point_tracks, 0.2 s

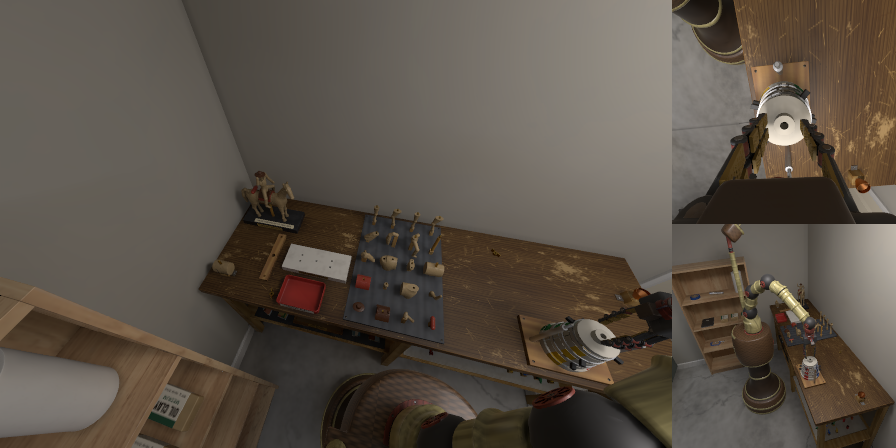R 784 306 682, 1 61 79, 29 -76 58, 52. Base. Head 16 52. Camera 1767, 0 -61 -79
0: (654.8, 318.2, 0.587)
1: (615.8, 344.1, 0.661)
2: (606.1, 318.1, 0.703)
base: (0.000, 0.000, 0.000)
head: (0.272, 0.909)

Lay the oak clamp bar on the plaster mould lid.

0: (644.6, 309.3, 0.576)
1: (605.2, 337.5, 0.649)
2: (596.9, 310.0, 0.694)
